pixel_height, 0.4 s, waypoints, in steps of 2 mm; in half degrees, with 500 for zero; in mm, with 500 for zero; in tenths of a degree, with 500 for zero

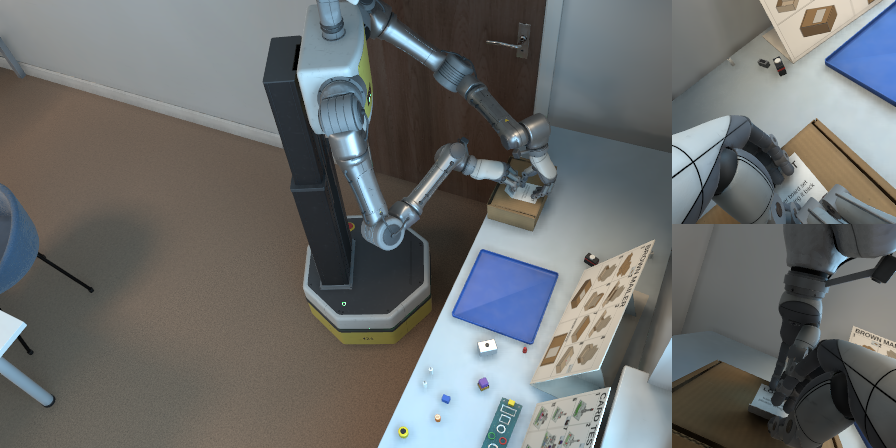R 308 1708 1396, 52 85 3, 77 -45 -45, 12, tips 16 38 134, 25 65 136, 7 66 135, -11 67 131. L 363 1711 1363, -37 92 14, -72 -38 58, 30, tips 15 -28 134, 25 -74 135, 7 -73 136, -12 -75 131. Base. Camera 2587, -12 79 60, 99 15 0

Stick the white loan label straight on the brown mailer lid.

R510182438502500504507t499493502i500501500r500500500 L528189434501500502507t500500500i500501500m500485503r500500500 B500500500
